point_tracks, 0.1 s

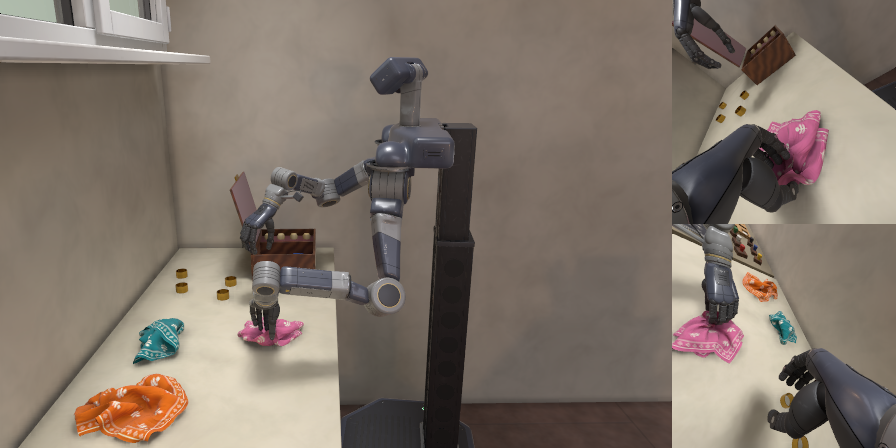R -240 76 1650, -1 96 29, -70 20 -69, 44, tips 15 17 124, 21 76 126, 4 76 125, -12 77 122, -28 78 109. L -179 295 1427, 0 95 30, 20 30 -93, 33, tips 15 -23 124, 21 -70 125, 4 -71 125, -13 -71 122, -27 -73 109. Base. Camera 1542, 0 -96 -29
0: (259.0, 210.6, 1.616)
1: (268.0, 244.5, 1.672)
2: (252.1, 249.0, 1.629)
3: (0.015, 0.017, 0.124)
4: (0.021, 0.076, 0.126)
5: (0.004, 0.076, 0.125)
6: (-0.012, 0.077, 0.122)
7: (-0.028, 0.078, 0.109)
10: (269.0, 290.0, 1.391)
11: (271.3, 334.3, 1.403)
12: (269.7, 325.0, 1.452)
13: (0.015, -0.023, 0.124)
14: (0.021, -0.070, 0.125)
15: (0.004, -0.071, 0.125)
16: (-0.013, -0.071, 0.122)
17: (-0.027, -0.073, 0.109)
base: (0.000, 0.000, 0.000)

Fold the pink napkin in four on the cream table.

0: (259.6, 213.2, 1.608)
1: (267.7, 247.6, 1.660)
2: (253.7, 251.3, 1.625)
3: (0.015, 0.020, 0.124)
4: (0.021, 0.072, 0.126)
5: (0.004, 0.073, 0.125)
6: (-0.012, 0.073, 0.122)
7: (-0.028, 0.075, 0.109)
10: (268.6, 282.5, 1.382)
11: (271.4, 328.7, 1.386)
12: (268.9, 316.5, 1.451)
13: (0.015, -0.014, 0.124)
14: (0.021, -0.079, 0.125)
15: (0.004, -0.080, 0.125)
16: (-0.012, -0.080, 0.121)
17: (-0.027, -0.080, 0.109)
